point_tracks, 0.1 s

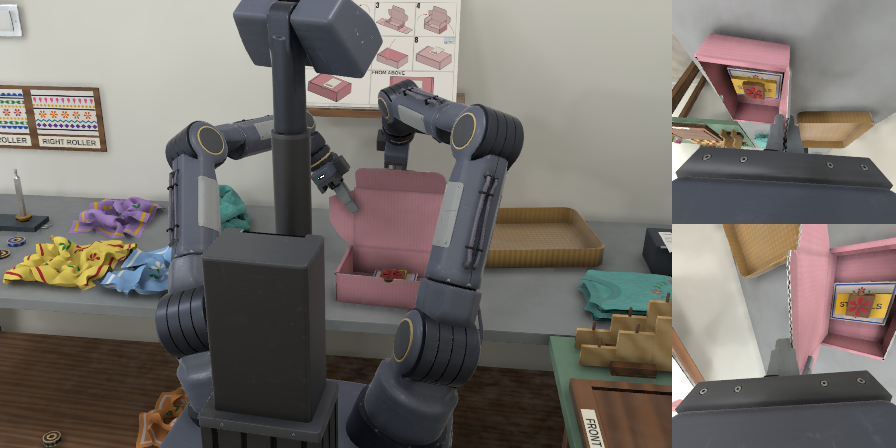R 135 -120 1645, 5 53 84, -17 84 -52, 0. L 40 -40 1714, 58 79 21, 18 -38 91, 2. Base. Camera 801, -1 -92 -39
0: (398.0, 133.4, 1.544)
1: (397.3, 164.5, 1.651)
2: (396.2, 171.8, 1.640)
10: (322.0, 163.2, 1.689)
11: (353.5, 203.7, 1.724)
12: (351.9, 207.2, 1.704)
base: (0.000, 0.000, 0.000)

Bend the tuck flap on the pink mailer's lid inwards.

0: (397.2, 140.9, 1.531)
1: (396.5, 172.0, 1.637)
2: (395.4, 179.4, 1.627)
10: (321.7, 164.2, 1.691)
11: (353.1, 204.7, 1.726)
12: (351.8, 207.8, 1.707)
